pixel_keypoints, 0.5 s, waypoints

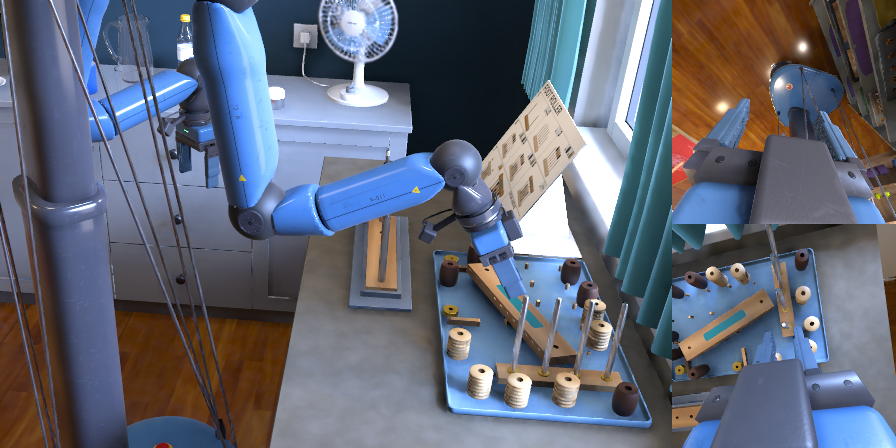R 278 92 1223, 46 80 39, -6 47 -88, 28. L -305 -111 1725, -4 88 47, 68 37 -64, 94. Base. Camera 832, 4 -88 -47

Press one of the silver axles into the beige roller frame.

R646497499673576499678600499 L360348500 B500500500
